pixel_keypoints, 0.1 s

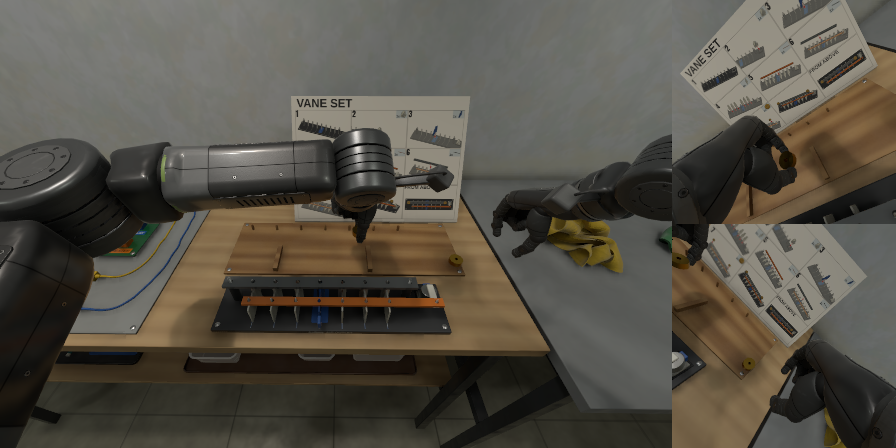R 315 30 469, 0 74 67, -20 -65 73, 22, tips 15 21 124, 15 73 125, 6 43 74, -10 40 66, -21 39 59. L 46 11 500, 1 73 68, 2 68 -73, 12, tips 15 -27 124, 15 -64 125, 7 -44 63, -10 -41 57, -22 -42 51. Base. Head 0 32. Camera 1264, 0 -74 -67

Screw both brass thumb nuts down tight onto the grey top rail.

R686439530661530530649510519t500500500i500500500m500500499r500500500l501500500 L497437468498522480496511463t501487497i502512497m500500500r500498499l501501500 B500500500
